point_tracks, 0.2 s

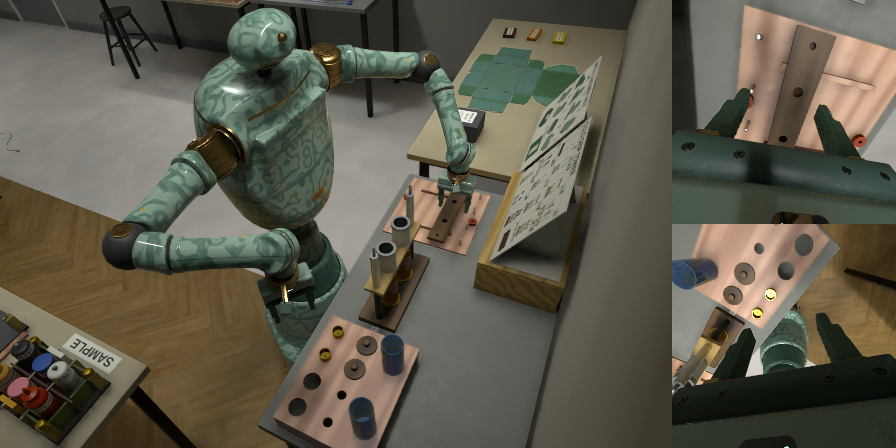R -94 195 1054, 11 69 72, -92 34 -19, 72. L 392 -61 1561, 7 74 67, -89 -26 38, 76. Base. Camera 1234, -11 -69 -72
0: (283.1, 277.2, 0.968)
1: (312.0, 301.7, 1.063)
2: (273.8, 317.2, 1.045)
10: (456.4, 175.8, 1.480)
11: (438.7, 201.2, 1.579)
12: (467.0, 208.4, 1.542)
base: (0.000, 0.000, 0.000)

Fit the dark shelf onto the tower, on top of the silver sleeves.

0: (283.1, 277.1, 0.968)
1: (312.0, 301.7, 1.063)
2: (273.7, 317.2, 1.045)
10: (453.6, 175.1, 1.526)
11: (437.2, 198.6, 1.630)
12: (464.4, 205.8, 1.592)
